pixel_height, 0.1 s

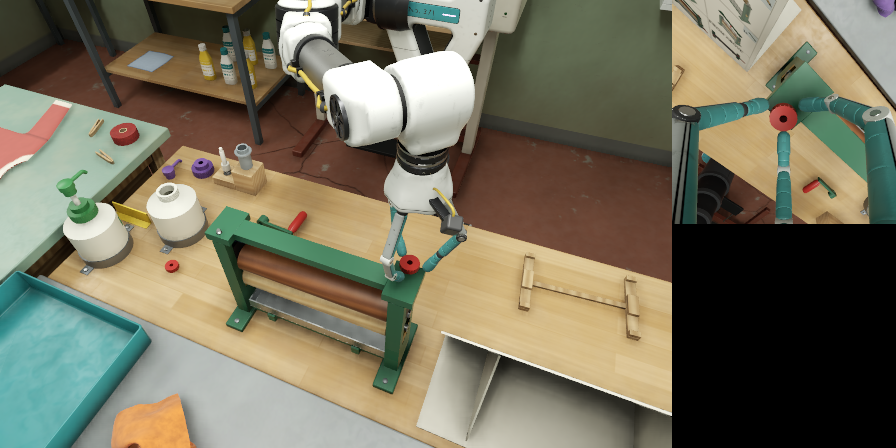R 84 563 417, 0 100 -1, -98 0 17, 38, tips 0 -25 200, 22 13 199, -22 12 200. Base. Camera 830, -4 75 66, 100 5 0

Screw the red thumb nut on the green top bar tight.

R409262266500422500499t500500500i501500500m500500500 B500500500
